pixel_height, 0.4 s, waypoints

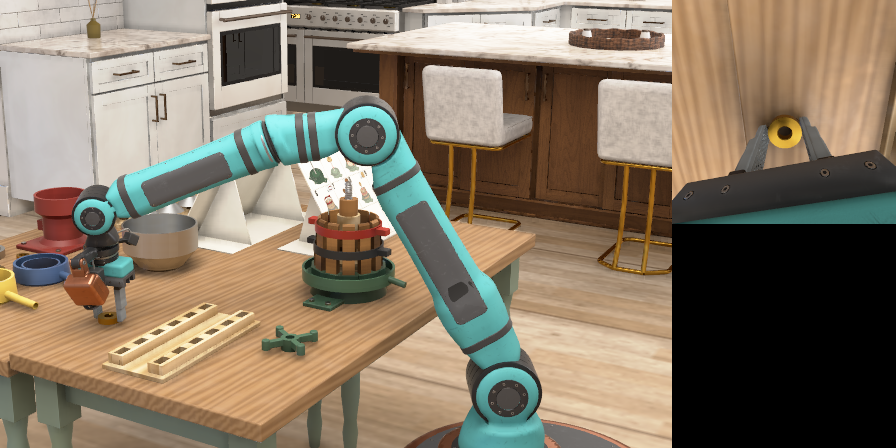R -458 777 2031, 4 99 10, 94 0 -33, 43. Camera 798, 0 28 96, 100 0 0

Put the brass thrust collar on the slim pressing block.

R126271104500500500490
